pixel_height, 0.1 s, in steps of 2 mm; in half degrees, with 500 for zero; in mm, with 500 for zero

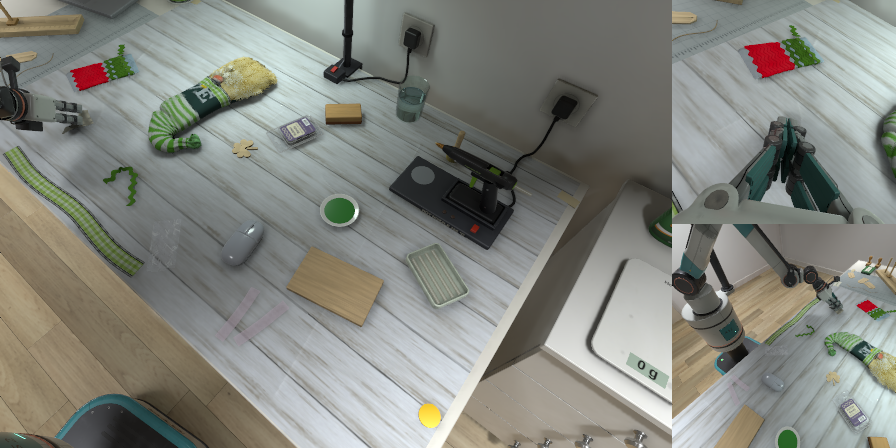R -631 664 706, 8 75 65, 99 0 -12, 1. Camera 1463, 0 86 51, 100 0 0

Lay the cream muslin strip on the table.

R063110415499511500499
